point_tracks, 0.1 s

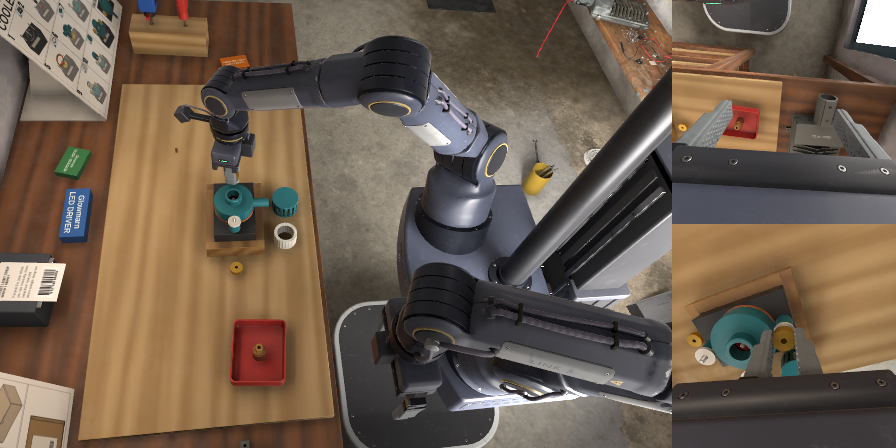R -211 -105 1084, -12 53 84, 12 -83 54, 22. L 80 200 734, -12 52 84, 12 85 -51, 110. Base. Camera 1013, 12 -52 -84
0: (228.9, 132.2, 0.983)
1: (229.5, 179.8, 1.072)
2: (234.0, 163.8, 1.095)
10: (414.2, 337.9, 0.632)
11: (401.3, 416.0, 0.700)
12: (385.0, 322.9, 0.767)
base: (0.000, 0.000, 0.000)

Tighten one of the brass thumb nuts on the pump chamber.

0: (228.7, 132.4, 0.983)
1: (227.4, 182.0, 1.069)
2: (235.6, 161.9, 1.099)
10: (414.2, 338.2, 0.632)
11: (401.3, 416.2, 0.700)
12: (385.0, 323.1, 0.767)
